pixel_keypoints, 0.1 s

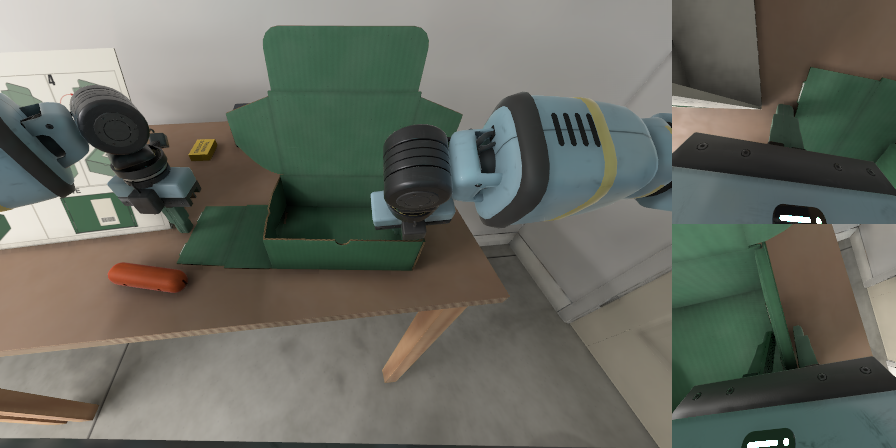R 133 6 461, 23 31 92, 97 -10 -21, 27. L -293 3 479, 0 66 75, 100 2 -2, 0. Base. Camera 372, 0 -66 -75

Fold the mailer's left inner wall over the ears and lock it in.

R573470516558506511580503514 L319428508358502506348502506 B500500500
